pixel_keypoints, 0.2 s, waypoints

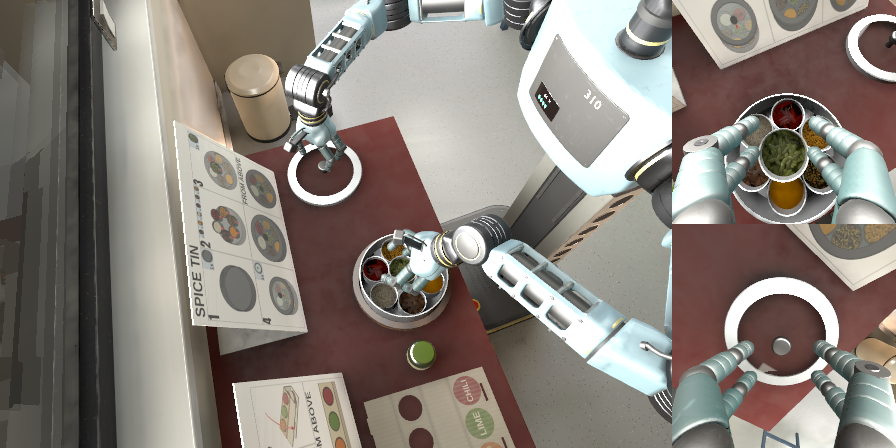R -38 -168 993, 7 43 90, -79 -53 31, 60, tips 19 -38 131, 19 38 131, -19 38 131, -19 -38 131. L 122 81 830, -46 26 85, 24 -88 40, 50, tips 19 33 131, 19 -33 131, -19 -35 132, -19 34 131. Base. Camera 910, -7 -43 -90

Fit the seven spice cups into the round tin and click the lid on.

R477344500497406499469380501t500499500i500500500r500500500 L600539510564531510557583508t500500500i500499500m500507499r500494499 B500500500
